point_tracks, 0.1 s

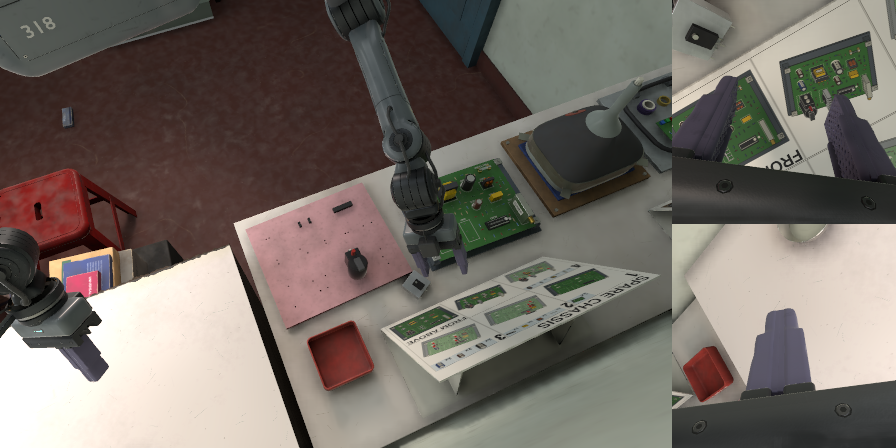R -361 217 669, 29 82 49, -93 12 34, 0. L 220 87 906, 39 72 57, 88 -12 -45, 68. Base. Camera 970, 0 -44 -90
0: (45.6, 309.9, 0.609)
1: (99.2, 367.9, 0.665)
2: (89.2, 368.0, 0.672)
10: (426.9, 223.6, 0.837)
11: (465.1, 264.3, 0.886)
12: (422.3, 267.7, 0.926)
base: (0.000, 0.000, 0.000)

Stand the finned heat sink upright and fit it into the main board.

0: (45.5, 310.0, 0.609)
1: (99.3, 368.0, 0.665)
2: (89.1, 368.1, 0.672)
10: (421.8, 228.6, 0.836)
11: (459.7, 261.8, 0.898)
12: (418.0, 274.6, 0.920)
